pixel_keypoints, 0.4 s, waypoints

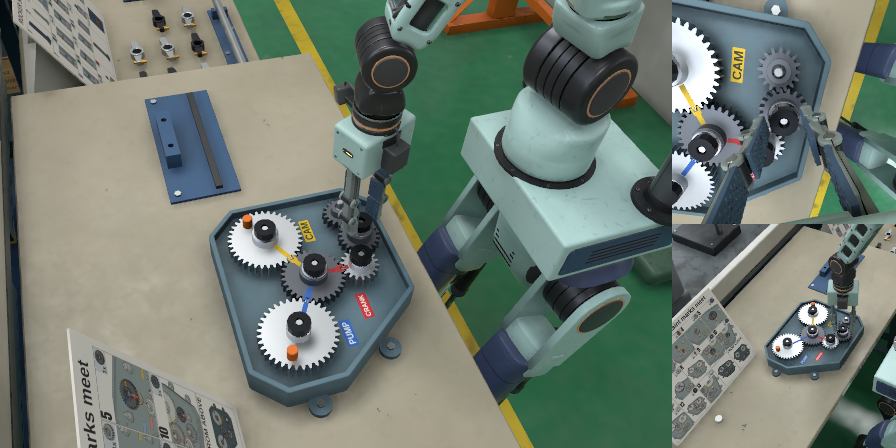R 39 -16 980, -7 65 76, 71 -50 49, 39. Base. Camera 828, 7 -65 -75

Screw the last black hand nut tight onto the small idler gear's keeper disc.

R534395500516493505534473495
